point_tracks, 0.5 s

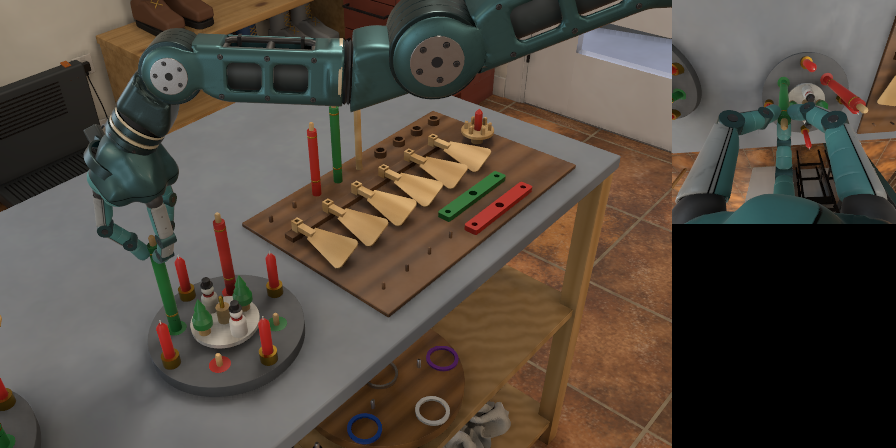R -223 29 862, 5 78 62, 98 -15 11, 9, tips 0 -13 152, 12 7 152, -10 6 152. Base. Camera 690, -5 -80 -60
0: (130.4, 164.6, 0.787)
1: (141.1, 248.3, 0.860)
2: (165.0, 244.5, 0.863)
3: (0.000, -0.013, 0.152)
4: (0.012, 0.007, 0.152)
5: (-0.010, 0.006, 0.152)
base: (0.000, 0.000, 0.000)

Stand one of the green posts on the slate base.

0: (131.0, 164.9, 0.788)
1: (141.1, 248.6, 0.860)
2: (166.4, 244.6, 0.864)
3: (0.000, -0.014, 0.152)
4: (0.013, 0.007, 0.152)
5: (-0.011, 0.006, 0.152)
